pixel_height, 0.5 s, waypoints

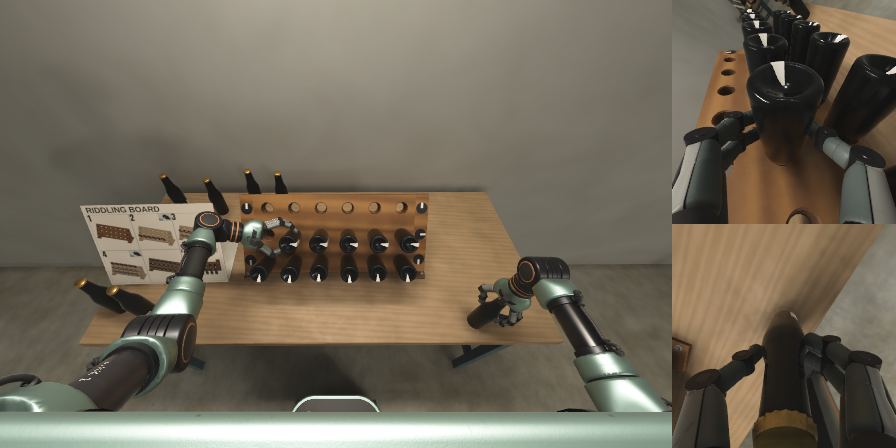R 463 745 267, 0 100 0, 51 0 -86, 44, tips 0 -31 146, 12 30 147, -12 30 147. L -145 654 455, 87 47 17, -29 74 -61, 47, tips 0 32 145, 12 -32 147, -12 -33 147. Base. Head 0 52. Camera 862, 0 78 62, 100 0 0

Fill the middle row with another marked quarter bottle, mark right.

R488301165499490512483t500535486i500474491m500474491 L274235237497497499514t500510500i500491500m500491500 B500500500 E499500
